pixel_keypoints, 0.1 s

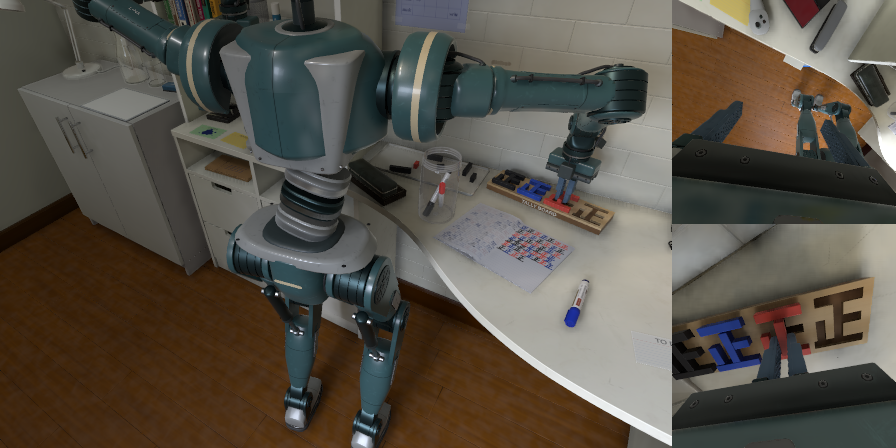R 601 -74 1168, 6 78 62, 69 42 -59, 10. L -247 -427 1185, 5 78 63, 92 20 -33, 110. Base. Camera 756, -5 -78 -63

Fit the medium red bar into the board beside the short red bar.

R736401503719458501727462506 B500500500
